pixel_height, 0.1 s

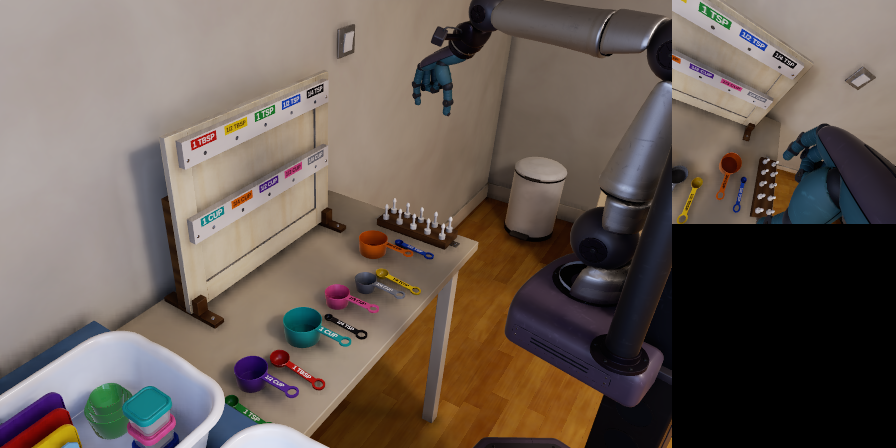R 212 441 1215, 2 100 -3, -61 3 80, 48, tips 15 3 125, 16 88 126, 6 44 74, -10 40 66, -21 39 59. Base. Camera 904, 1 52 85, 100 -1 0

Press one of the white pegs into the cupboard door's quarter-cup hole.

R433112428498524497488t500509500i500489500m500500500r500500499l500500500
